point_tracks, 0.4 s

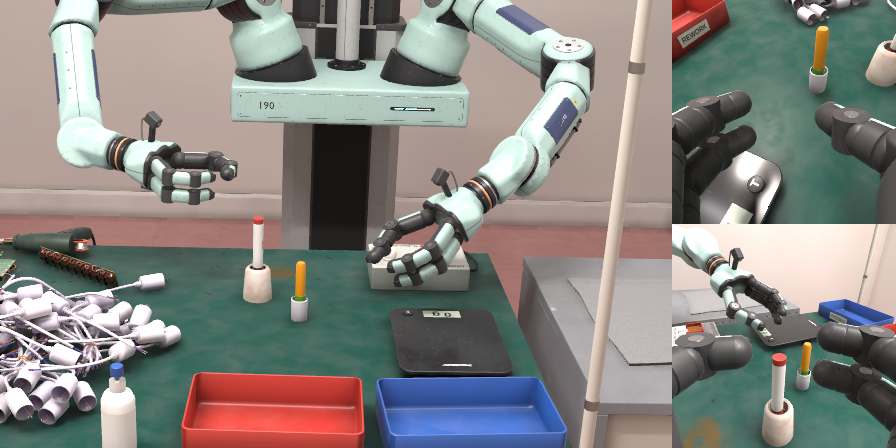R -189 -71 1851, 90 25 -35, -42 32 -85, 44, tips 0 -34 159, 15 32 160, -15 33 160. L 87 60 1802, -79 56 -25, -49 -32 81, 48, tips 0 36 177, 15 -35 178, -15 -35 178. Camera 786, 4 -94 -35
0: (159.4, 163.1, 1.893)
1: (230.5, 174.5, 1.878)
2: (210.9, 185.5, 1.824)
3: (0.000, -0.034, 0.159)
4: (0.015, 0.032, 0.160)
5: (-0.015, 0.033, 0.160)
10: (445.9, 218.6, 1.833)
11: (378.0, 253.2, 1.830)
12: (400.7, 268.2, 1.775)
13: (0.000, 0.036, 0.177)
14: (0.015, -0.035, 0.178)
15: (-0.015, -0.035, 0.178)

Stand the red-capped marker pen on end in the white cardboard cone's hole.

0: (150.2, 155.1, 1.895)
1: (221.4, 166.0, 1.881)
2: (201.8, 176.7, 1.826)
3: (0.000, -0.035, 0.159)
10: (445.9, 218.5, 1.833)
11: (378.1, 253.3, 1.830)
12: (400.8, 268.2, 1.775)
